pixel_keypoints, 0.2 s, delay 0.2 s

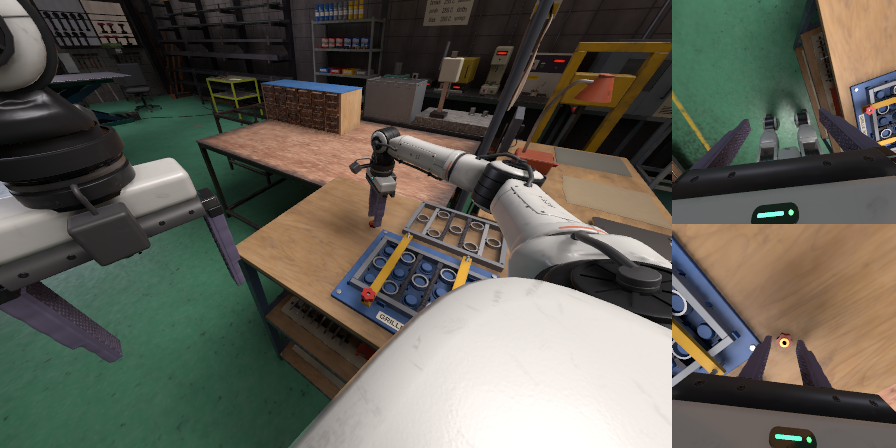R 130 -20 755, 0 78 63, -20 -62 76, 46. L -190 100 274, 0 78 63, 73 -43 53, 128. Base. Head -43 39. Camera 1344, 0 -78 -63

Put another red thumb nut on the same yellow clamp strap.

R541446507538496527535488486 L288510502 B500500500
